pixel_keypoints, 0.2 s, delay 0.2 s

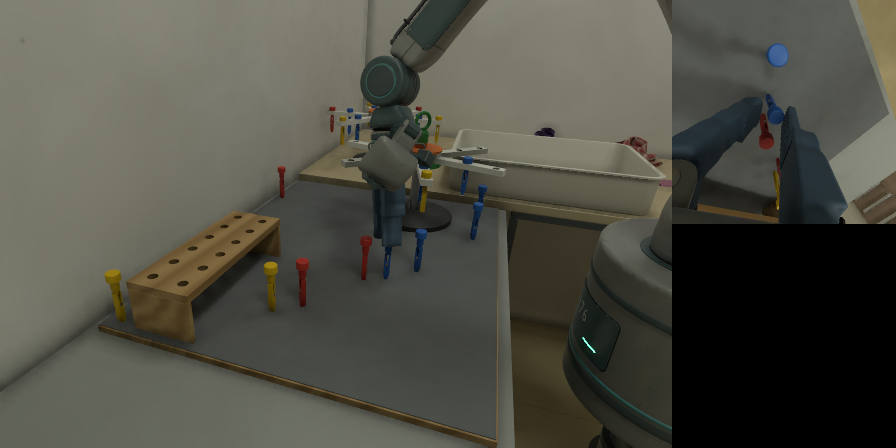R 91 24 716, 2 98 18, 19 17 -97, 28. Base. Camera 409, 3 -91 -41

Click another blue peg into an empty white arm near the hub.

R553412500551517487556523514 B500500500
